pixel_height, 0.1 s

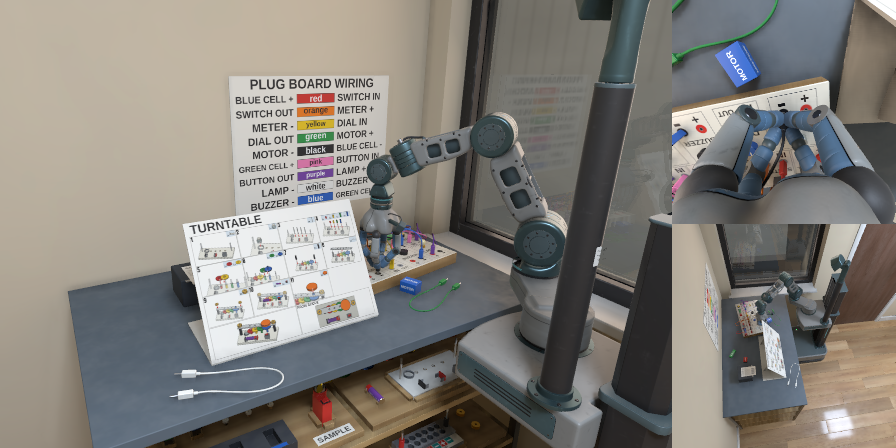R 127 538 1236, 0 100 0, -95 0 30, 5, tips 0 -12 157, 11 0 157, 0 13 157, -13 0 157. Base. Camera 610, 1 33 94, 100 -2 0

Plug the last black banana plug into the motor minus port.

R377262067500500500495t500522485i468500476m499466474r534500475 B500500500
